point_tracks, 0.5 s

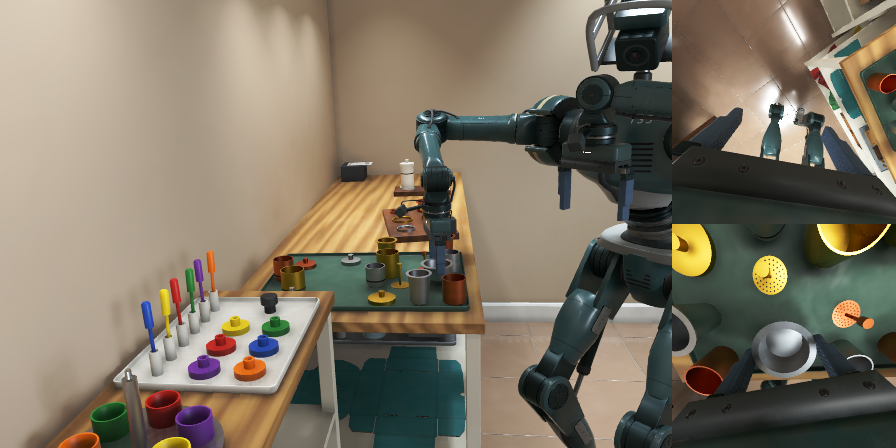R 246 97 1441, 5 97 25, -1 -25 97, 79. L 474 -29 1093, 7 96 26, -53 -19 83, 110. Base. Camera 536, -7 -96 -26
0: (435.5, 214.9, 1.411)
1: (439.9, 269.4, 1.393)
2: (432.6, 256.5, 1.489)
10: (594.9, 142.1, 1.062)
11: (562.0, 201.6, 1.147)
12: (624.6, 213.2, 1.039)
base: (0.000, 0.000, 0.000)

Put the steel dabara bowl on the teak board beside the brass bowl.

0: (433.3, 182.2, 1.461)
1: (436.7, 234.1, 1.446)
2: (431.2, 224.2, 1.537)
10: (595.0, 142.1, 1.062)
11: (562.1, 201.5, 1.147)
12: (624.7, 213.2, 1.039)
